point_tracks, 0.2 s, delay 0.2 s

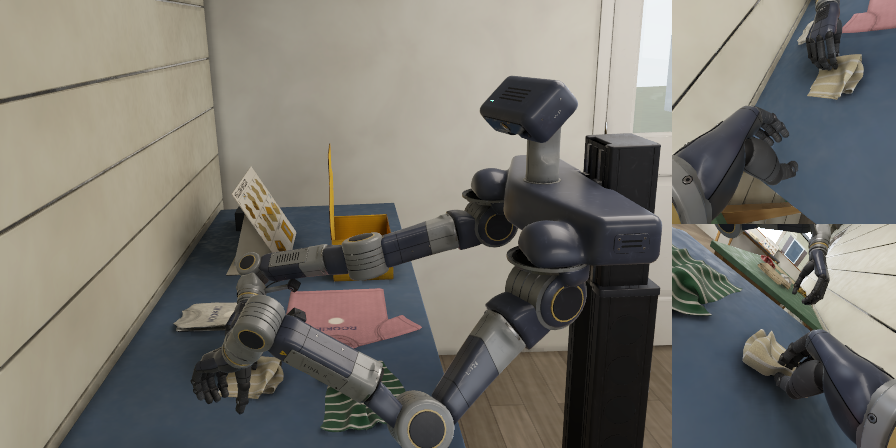R -187 310 1449, 2 100 -7, -7 -6 -100, 4, tips 15 40 123, 21 58 125, 4 59 125, -12 58 122, -27 59 110. L -189 315 1167, -1 94 35, 69 26 -67, 40, tips 14 -20 124, 21 -74 125, 4 -75 125, -13 -75 122, -28 -77 109. Base. Camera 728, -4 -96 -29
0: (250.6, 307.8, 1.457)
1: (252.5, 361.1, 1.461)
2: (250.4, 362.7, 1.437)
3: (0.015, 0.040, 0.123)
4: (0.021, 0.058, 0.125)
5: (0.004, 0.059, 0.125)
6: (-0.012, 0.058, 0.122)
7: (-0.027, 0.059, 0.110)
10: (226.7, 339.8, 1.125)
11: (239.8, 405.6, 1.147)
12: (220.4, 390.8, 1.188)
13: (0.014, -0.020, 0.124)
14: (0.021, -0.074, 0.125)
15: (0.004, -0.075, 0.125)
16: (-0.013, -0.075, 0.122)
17: (-0.028, -0.077, 0.109)
base: (0.000, 0.000, 0.000)

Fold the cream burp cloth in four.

0: (250.5, 307.4, 1.453)
1: (253.7, 359.0, 1.474)
2: (250.2, 363.0, 1.432)
3: (0.015, 0.028, 0.124)
4: (0.021, 0.066, 0.125)
5: (0.004, 0.065, 0.125)
6: (-0.012, 0.066, 0.122)
7: (-0.028, 0.068, 0.110)
10: (226.7, 339.8, 1.125)
11: (239.9, 405.6, 1.147)
12: (220.4, 390.8, 1.188)
13: (0.015, -0.019, 0.124)
